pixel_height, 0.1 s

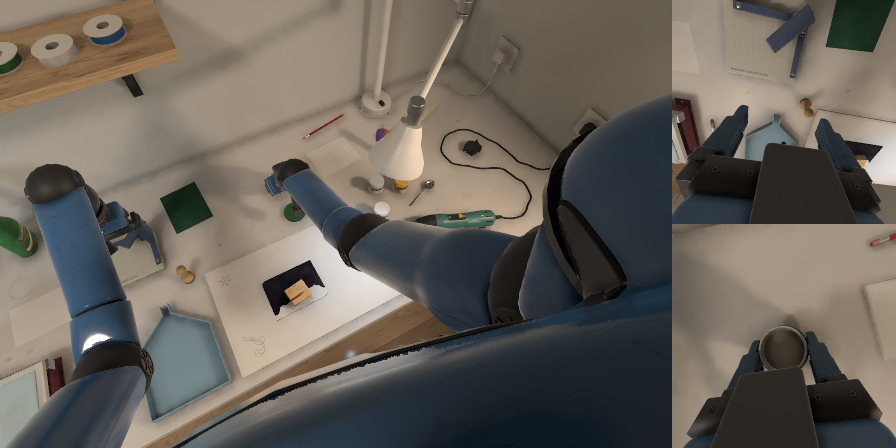R -163 856 624, -30 82 49, 85 0 52, 59. L -453 704 342, 0 100 0, 89 0 47, 94. Camera 879, 0 87 49, 100 0 0

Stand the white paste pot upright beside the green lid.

R279183022500500500535 L125247176
